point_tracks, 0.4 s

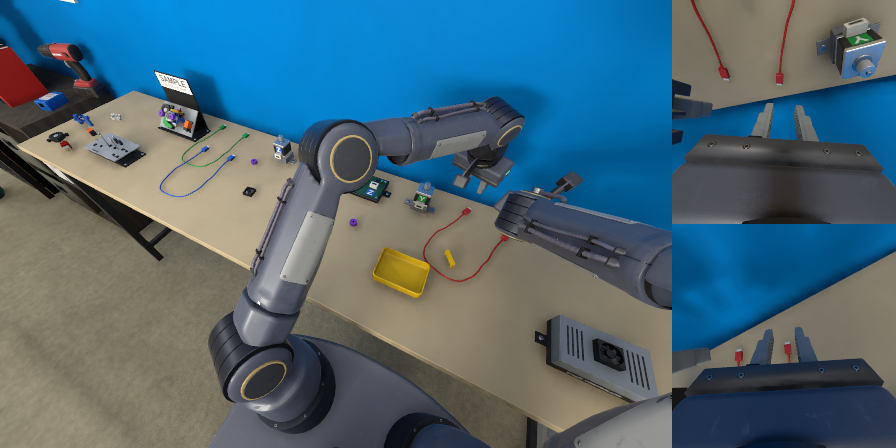R 450 -21 605, 61 -4 79, 60 67 -44, 30. L 354 -101 658, 31 36 88, -65 -59 47, 30. Base. Camera 1458, 0 -62 -79
0: (524.7, 214.6, 0.510)
1: (516.5, 207.2, 0.616)
2: (536.4, 221.1, 0.594)
10: (482.5, 155.8, 0.553)
11: (464.6, 178.4, 0.670)
12: (482.4, 188.6, 0.647)
base: (0.000, 0.000, 0.000)

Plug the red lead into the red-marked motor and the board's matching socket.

0: (504.2, 235.4, 0.573)
1: (500.3, 225.0, 0.678)
2: (519.1, 236.9, 0.655)
10: (475.6, 183.8, 0.617)
11: (461.0, 199.3, 0.734)
12: (476.9, 209.5, 0.710)
